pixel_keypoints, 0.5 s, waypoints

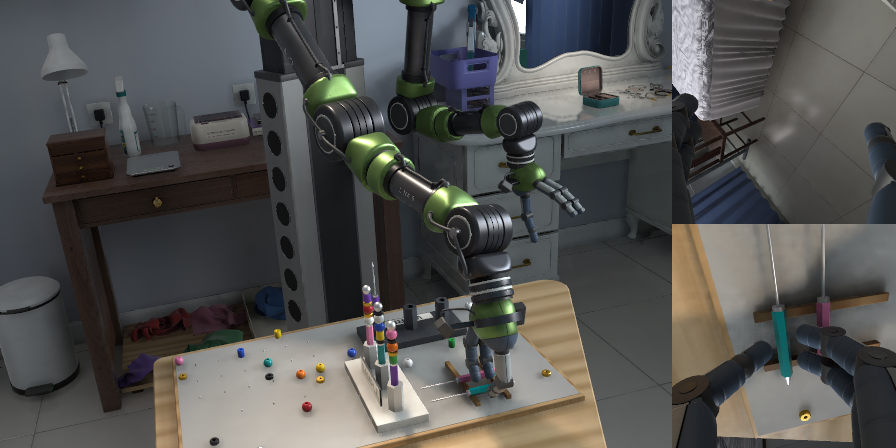R 229 234 1067, 4 85 52, -24 -50 83, 19, tips 0 -18 145, 12 18 147, -12 18 146. L 471 -2 1537, 45 86 -23, -34 40 85, 126, tips 0 75 145, 12 -74 147, -12 -74 147. Base. Camera 670, -9 -93 -37

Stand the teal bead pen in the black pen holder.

R656646504654751505645727502t500503500i500494499m500497500 L687426500695516500735476500 B500500500
